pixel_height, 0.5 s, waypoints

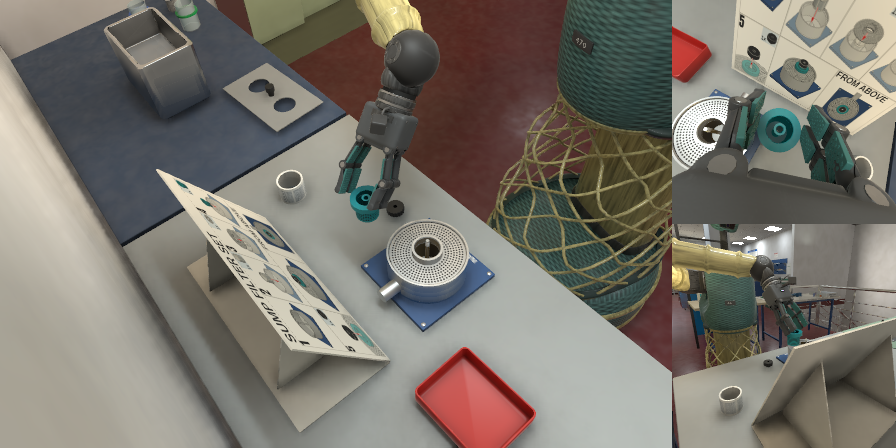R -31 686 600, -41 75 -52, -78 1 63, 57. Camera 875, -9 79 61, 99 11 0

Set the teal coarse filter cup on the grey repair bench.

R340211107500507501491
